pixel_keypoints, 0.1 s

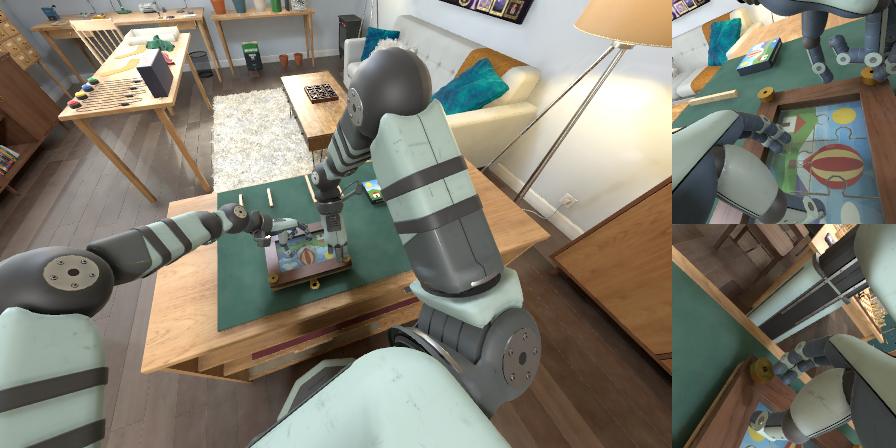R 8 69 612, 1 62 79, 17 78 -61, 39, tips 13 13 105, 20 65 105, 5 65 105, -8 34 56. L -106 62 647, 35 76 55, -61 63 -48, 60, tips 12 -3 104, 20 -76 105, 5 -76 105, -8 -34 56. Base. Head -34 52. Camera 600, 0 -61 -79

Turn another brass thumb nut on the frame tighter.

R502487471500515481504546472t500500499i500501500m500500500r500500500 L442482500452547497473516503t500500500i500500500m500500500r500500500 B500500500
